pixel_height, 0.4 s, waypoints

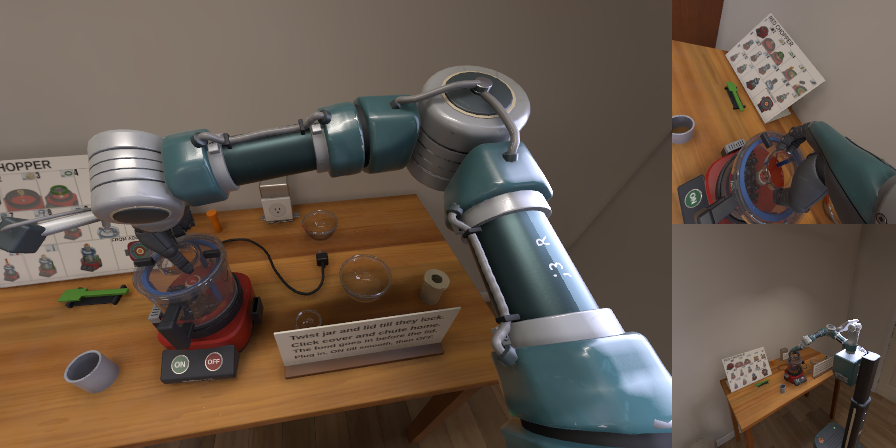R -269 329 285, -1 100 1, -64 -1 77, 52, tips 4 12 124, 26 77 125, 7 82 125, -10 43 56, -22 42 50. Base. Camera 557, 0 67 74, 100 0 0

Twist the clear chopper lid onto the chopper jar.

R174259221499512499485t525560473i495469490m498467488r500500500l500500500
